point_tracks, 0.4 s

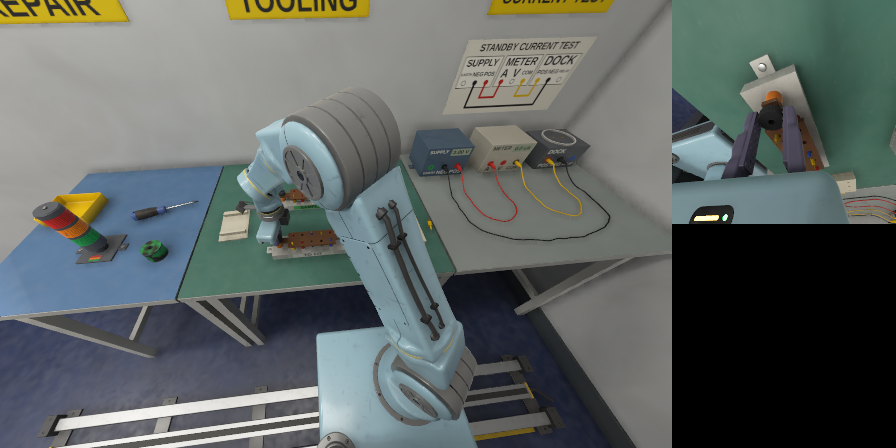R -169 29 656, 0 64 77, 7 -76 64, 25. Base. Camera 585, 0 -64 -77
0: (267.9, 203.7, 0.564)
1: (275.4, 239.0, 0.641)
2: (279.0, 226.9, 0.670)
base: (0.000, 0.000, 0.000)

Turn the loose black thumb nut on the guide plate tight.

0: (268.1, 204.6, 0.564)
1: (273.3, 241.7, 0.637)
2: (281.2, 225.9, 0.674)
